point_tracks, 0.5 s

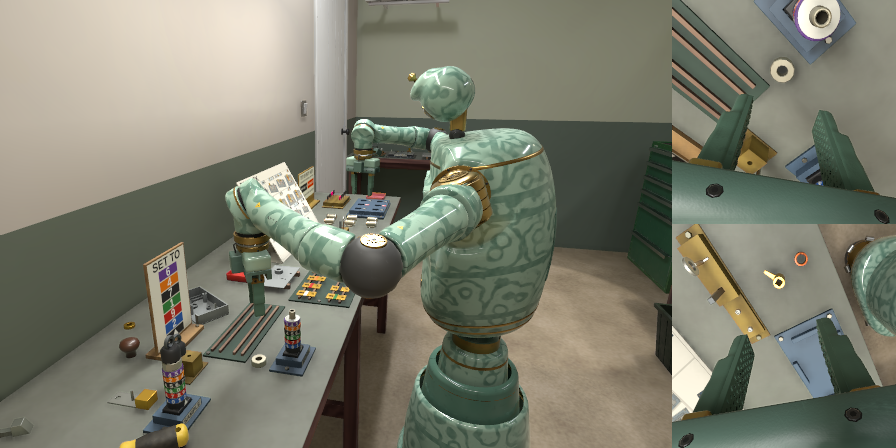R 94 -116 1563, -1 95 30, 88 15 -45, 50. L -159 159 873, 1 95 31, 34 29 -89, 48. Base. Camera 558, 0 -95 -30
0: (362.0, 157.3, 1.527)
1: (352.5, 189.5, 1.579)
2: (370.2, 191.8, 1.547)
10: (252.1, 246.3, 0.835)
11: (259.1, 310.0, 0.842)
12: (253.1, 294.7, 0.903)
base: (0.000, 0.000, 0.000)

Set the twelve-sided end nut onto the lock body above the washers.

0: (362.1, 157.3, 1.527)
1: (352.5, 189.5, 1.579)
2: (370.2, 191.8, 1.547)
10: (252.6, 286.5, 0.861)
11: (258.2, 348.4, 0.866)
12: (254.3, 330.8, 0.928)
